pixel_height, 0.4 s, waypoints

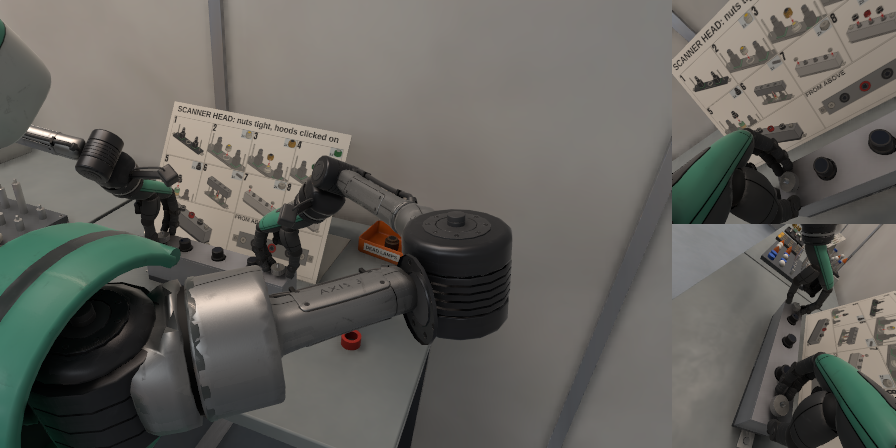R -73 506 720, 2 100 0, -84 1 53, 30, tips 15 24 125, 23 70 125, 6 69 125, -10 40 66, -22 39 59. L -303 503 809, 1 100 -1, -23 -1 -97, 30, tips 15 -24 124, 23 -69 126, 6 -70 125, -10 -41 66, -21 -39 59. Base. Camera 598, 3 50 87, 100 -5 0

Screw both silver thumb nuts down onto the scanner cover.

R277265093499391501501t500500500i500500500m501501501r500499500l500500500 L161233094500391502501t500500500m501499500l500500500 B500500500
